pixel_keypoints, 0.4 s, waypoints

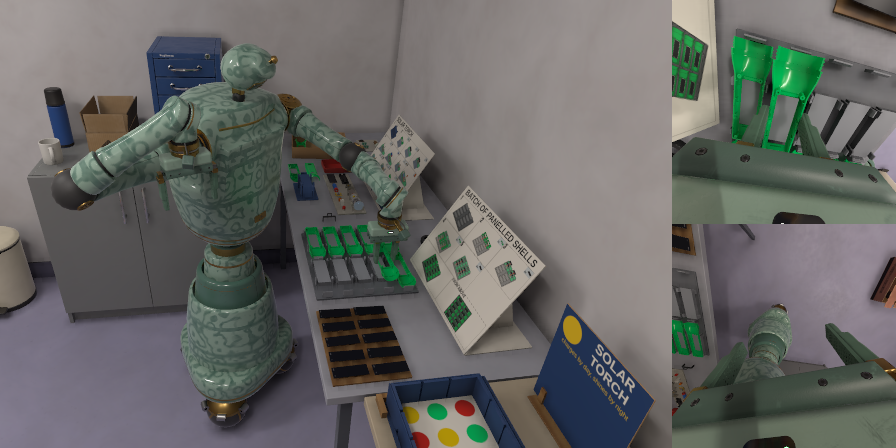R -356 -61 1204, -4 86 51, -84 25 -49, 110. L 144 103 1464, -5 86 51, -98 6 -19, 41. Base. Camera 895, 6 -86 -51

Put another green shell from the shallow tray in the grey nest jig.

R349393500 L550506508537558508554557507 B500500500
